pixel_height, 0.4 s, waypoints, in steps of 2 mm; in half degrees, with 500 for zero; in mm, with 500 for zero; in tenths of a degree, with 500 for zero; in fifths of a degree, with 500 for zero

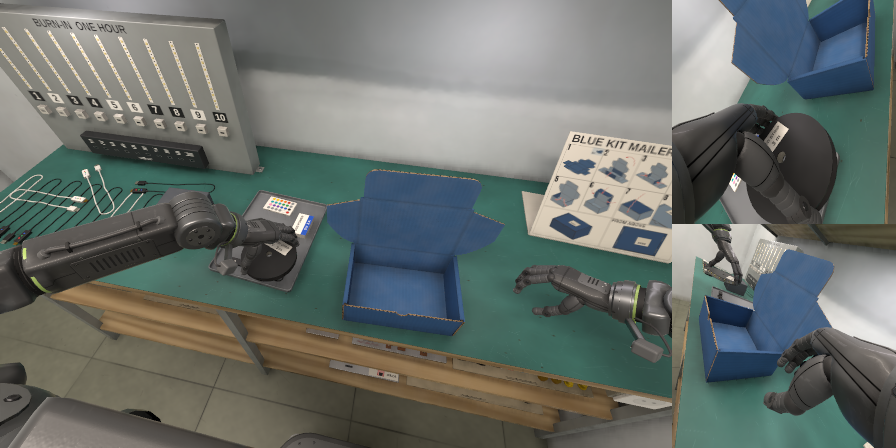R 357 519 253, -40 91 12, -55 -34 76, 34, tips 13 16 105, 18 63 105, 4 63 105, -11 64 102, -23 65 92. L -137 535 357, -1 100 1, -80 0 -60, 81, tips 13 22 98, 18 -100 98, 3 -98 100, -11 -97 98, -23 -92 83. Base. Head 12 50. Camera 1452, 0 77 64, 100 0 0

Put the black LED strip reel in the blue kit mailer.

R529298467500500500499t500500500i500500500m500499500r500500500l500500500 L321269461499529500499t496484506i498514505m501509502r501508503l500500500 B500500500
